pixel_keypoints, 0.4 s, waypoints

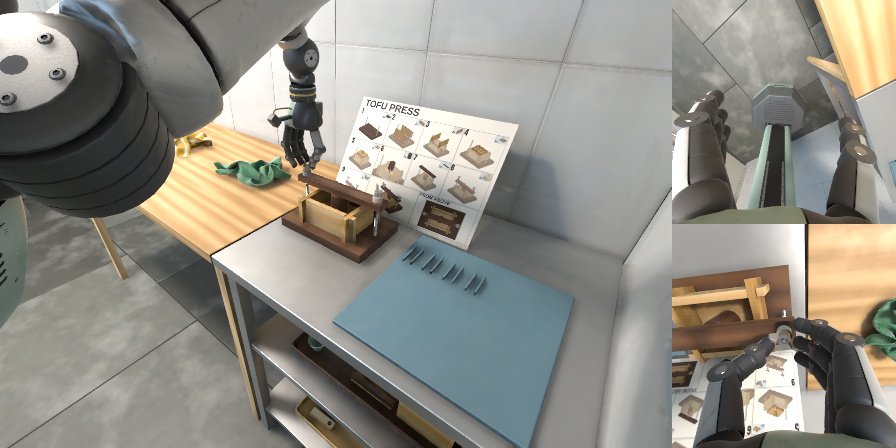R -75 -159 823, -1 83 55, -76 -36 54, 21, tips 0 -20 145, 23 19 147, 0 18 147, -23 19 147. L -499 -80 649, -1 83 55, 97 -12 19, 126, tips 0 76 145, 23 -74 147, 0 -74 147, -23 -74 147. Base. Camera 483, 0 -83 -55

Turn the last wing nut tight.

R466306471476386473461380474t500495500i500504500m500505500r500504500 L219348499288433499206444499 B500500500
